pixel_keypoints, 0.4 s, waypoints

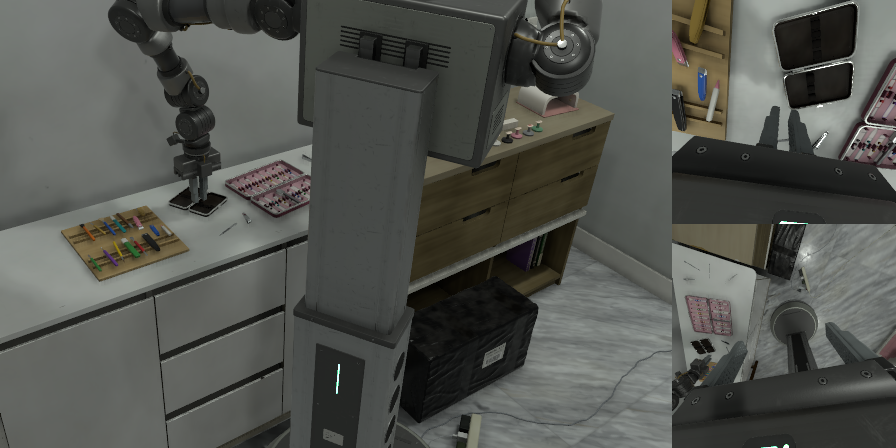R 279 -418 1705, -6 84 54, 91 27 -31, 110. L -354 -72 1908, -6 84 54, 76 -31 57, 14. Base. Camera 1828, 6 -84 -54

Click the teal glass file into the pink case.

R627152500 L299412468309472468296478469 B500500500
